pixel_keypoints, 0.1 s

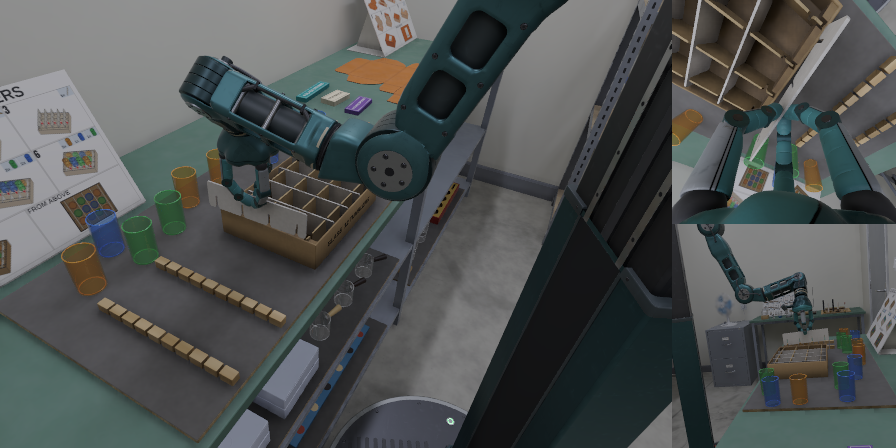R -147 -46 769, -5 75 65, -41 58 -70, 0, tips 0 -10 153, 7 4 152, -6 4 152. Base. Camera 569, 5 -79 -61

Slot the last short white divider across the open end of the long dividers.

R427367519433451514429457520t500515492i488489491m514489490
